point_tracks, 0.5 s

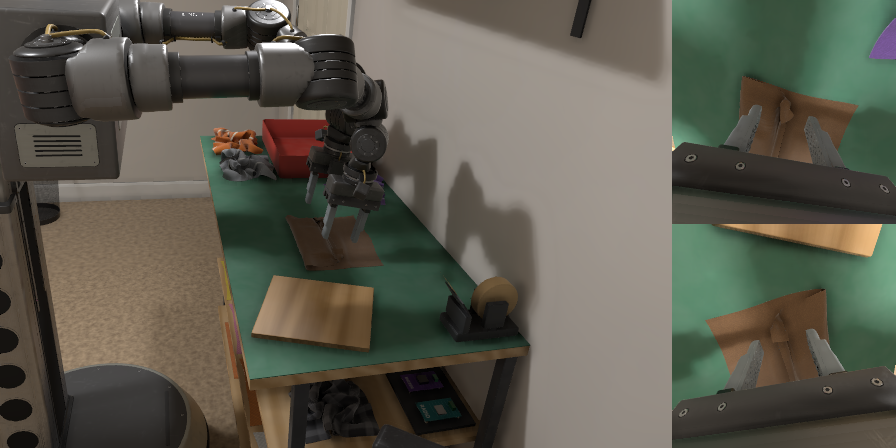R 10 21 1202, -27 88 38, -93 -14 -34, 55. L -32 -57 1350, -27 88 38, 93 14 34, 55. Base. Camera 608, 8 -89 -44
0: (356.0, 181.0, 1.156)
1: (356.0, 235.3, 1.214)
2: (323.0, 230.6, 1.189)
10: (335.0, 151.7, 1.304)
11: (336.1, 201.5, 1.363)
12: (306.2, 196.6, 1.337)
base: (0.000, 0.000, 0.000)

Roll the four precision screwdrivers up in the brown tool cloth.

0: (338.8, 159.6, 1.137)
1: (354.5, 214.8, 1.204)
2: (303.9, 212.9, 1.172)
10: (319.1, 131.7, 1.293)
11: (334.3, 182.0, 1.359)
12: (288.8, 179.5, 1.328)
